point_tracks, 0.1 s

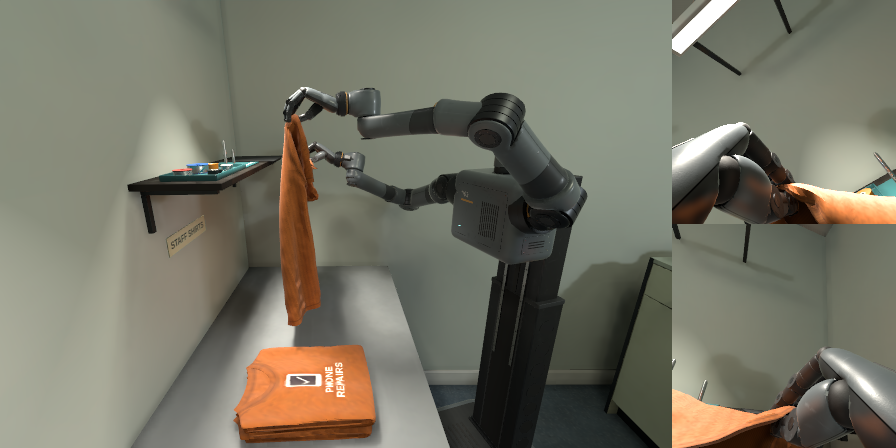R -138 -260 1250, -89 44 -11, -45 -88 12, 0, tips 16 40 124, 24 53 125, 6 51 126, -13 48 121. L -129 -300 889, -77 60 19, 63 71 31, 0, tips 16 -38 124, 24 -52 125, 6 -53 126, -13 -47 121. Base. Camera 722, -2 -96 -29
0: (327.3, 145.4, 1.263)
1: (301.6, 160.0, 1.249)
2: (299.4, 155.7, 1.252)
3: (0.016, 0.040, 0.124)
4: (0.024, 0.053, 0.125)
5: (0.006, 0.051, 0.126)
6: (-0.013, 0.048, 0.121)
10: (322.1, 88.6, 0.866)
11: (292.1, 120.4, 0.892)
12: (287.4, 114.7, 0.885)
13: (0.016, -0.038, 0.124)
14: (0.024, -0.052, 0.125)
15: (0.006, -0.053, 0.126)
16: (-0.013, -0.047, 0.121)
base: (0.000, 0.000, 0.000)

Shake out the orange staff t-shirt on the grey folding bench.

0: (327.1, 137.4, 1.263)
1: (302.0, 153.3, 1.257)
2: (299.7, 149.0, 1.258)
3: (0.020, 0.069, 0.110)
4: (0.023, 0.037, 0.118)
5: (0.006, 0.040, 0.121)
10: (322.9, 91.2, 0.869)
11: (292.7, 122.5, 0.893)
12: (288.0, 116.7, 0.887)
13: (0.021, -0.069, 0.110)
14: (0.023, -0.033, 0.117)
15: (0.006, -0.043, 0.121)
16: (-0.012, -0.047, 0.121)
